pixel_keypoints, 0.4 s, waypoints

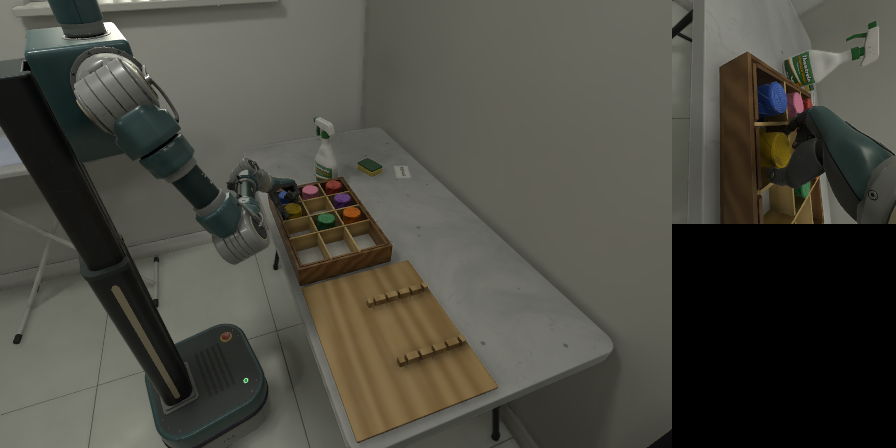R -150 -55 1230, 44 78 44, 36 -60 71, 39, tips 15 10 125, 15 84 126, 6 44 74, -10 40 66, -21 39 60. Base. Camera 815, 0 -78 -63

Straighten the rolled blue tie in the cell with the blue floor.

R431375429448431434455419430t500500500i500500500m500500499r500500500l500500500 B500500500
